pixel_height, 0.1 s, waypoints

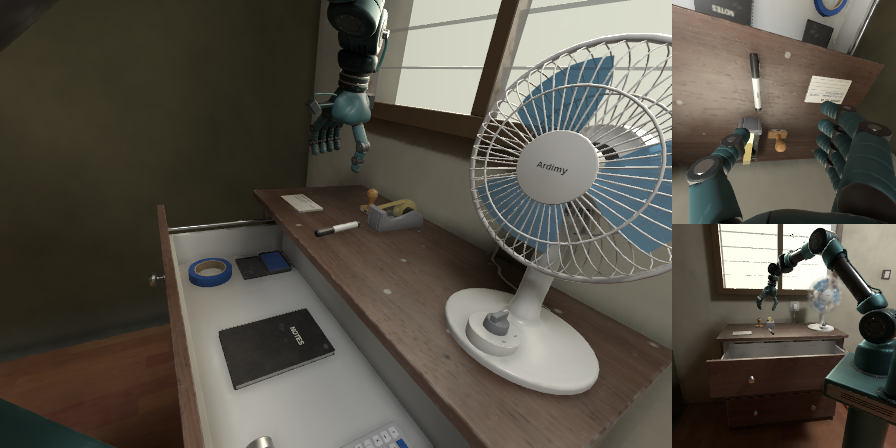R 26 130 711, -4 97 25, -68 -21 71, 83, tips 0 -52 145, 35 49 146, 12 49 146, -12 49 146, -35 49 146. Camera 513, 5 39 92, 99 -12 0

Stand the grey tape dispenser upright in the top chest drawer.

R360158376504508502499t500501499i500500501m500500501r500500501l500500501
